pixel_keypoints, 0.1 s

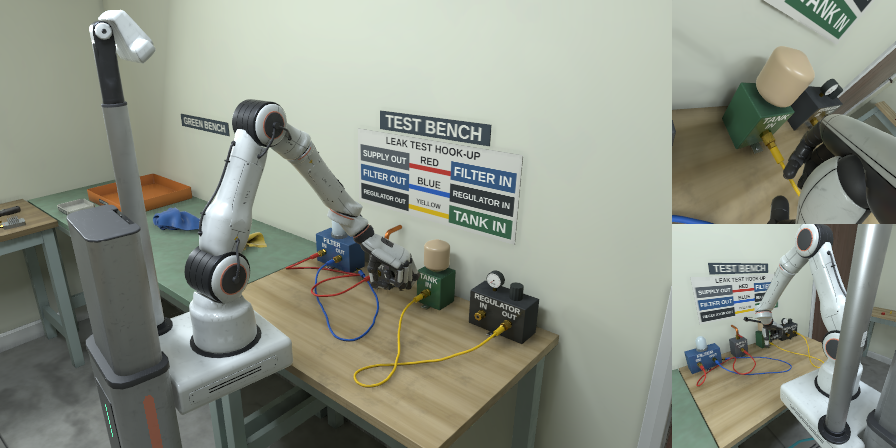R 172 200 1646, 5 94 35, 98 3 -21, 13, tips 25 42 154, 24 91 156, 9 62 105, -14 57 94, -30 55 84. Base. Camera 874, -3 -93 -37

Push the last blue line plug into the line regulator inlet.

R546549516539602516550602518t500500500i500500500m500500500r500500500l500500499
